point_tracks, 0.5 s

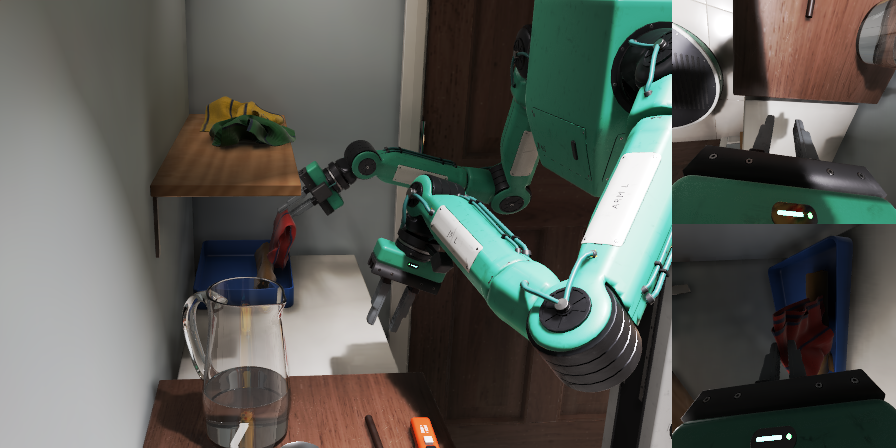R -113 -26 1650, -82 56 9, 56 77 31, 12. L 76 152 1173, -37 90 24, -92 -33 -20, 28. Base. Camera 618, 2 -96 -30
0: (328.8, 181.0, 1.640)
1: (280.6, 205.6, 1.645)
2: (288.9, 216.8, 1.655)
10: (412.4, 251.6, 1.144)
11: (368.9, 314.0, 1.168)
12: (396.6, 323.1, 1.178)
base: (0.000, 0.000, 0.000)

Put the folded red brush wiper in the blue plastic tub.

0: (326.3, 182.6, 1.656)
1: (279.2, 207.9, 1.662)
2: (286.6, 217.8, 1.671)
10: (412.5, 251.7, 1.144)
11: (368.9, 314.1, 1.168)
12: (396.6, 323.2, 1.178)
